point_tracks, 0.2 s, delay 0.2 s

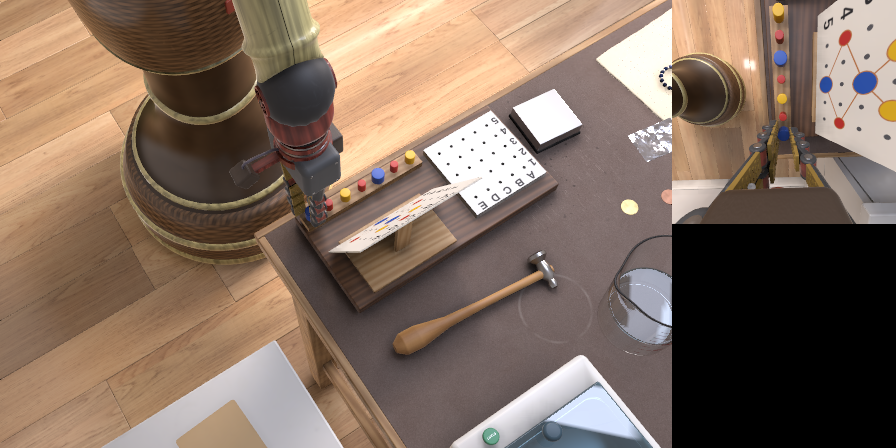R -34 -22 1025, 3 44 90, 54 75 -38, 17. Camera 970, -3 -44 -90
0: (304.9, 162.8, 0.917)
1: (303.6, 197.2, 1.032)
2: (317.8, 216.9, 1.018)

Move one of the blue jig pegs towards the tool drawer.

0: (333.8, 134.6, 0.896)
1: (330.1, 174.3, 1.010)
2: (343.1, 191.5, 0.998)
